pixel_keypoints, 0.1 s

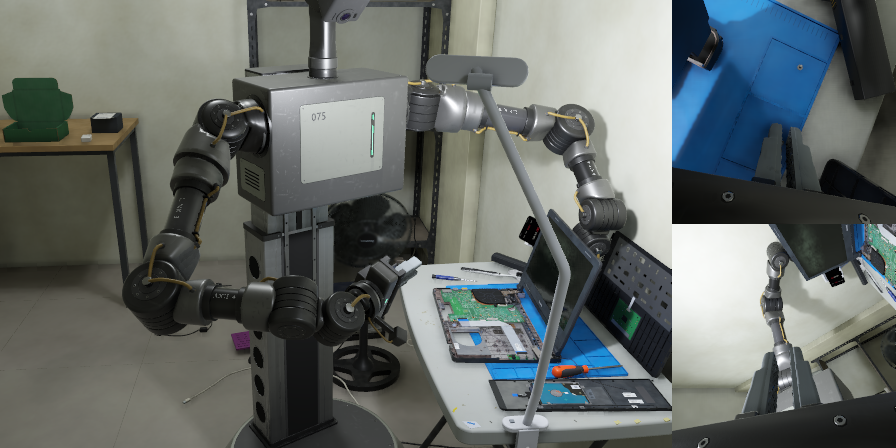R 140 82 1188, 67 -36 65, -24 73 64, 14. L 596 194 1683, -9 76 65, 97 -9 24, 7. Base. Camera 803, 1 -93 -36

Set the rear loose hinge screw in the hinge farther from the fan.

R533606500577555500571573500 L740560500727608499721610501 B500500500
